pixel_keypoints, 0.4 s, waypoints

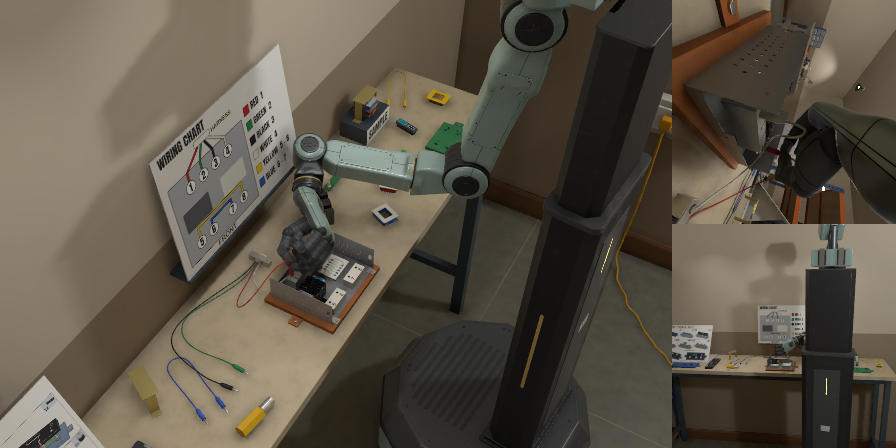R -98 89 1814, -60 78 -19, 75 45 -49, 0, tips 21 48 130, 25 64 132, 8 52 90, -13 49 79. Base. Camera 1472, 0 -69 -73

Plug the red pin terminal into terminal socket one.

R487502505449566506456573506t503516489i503484490m500500494r500500495 B500500500
